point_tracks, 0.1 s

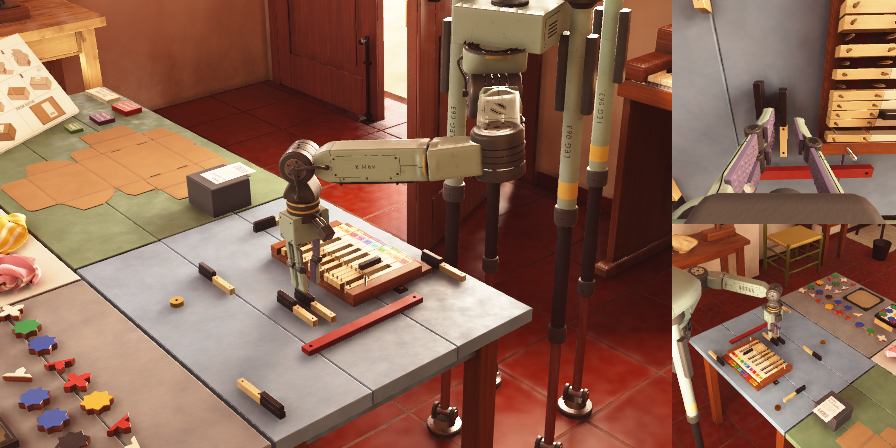R -56 105 1885, 4 89 45, 80 -29 52, 24. Base. Camera 999, -3 -89 -45
0: (303.3, 221.7, 1.832)
1: (297.2, 279.7, 1.874)
2: (315.4, 272.5, 1.897)
base: (0.000, 0.000, 0.000)

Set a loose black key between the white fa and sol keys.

0: (302.7, 222.8, 1.832)
1: (296.7, 280.9, 1.874)
2: (314.8, 273.6, 1.897)
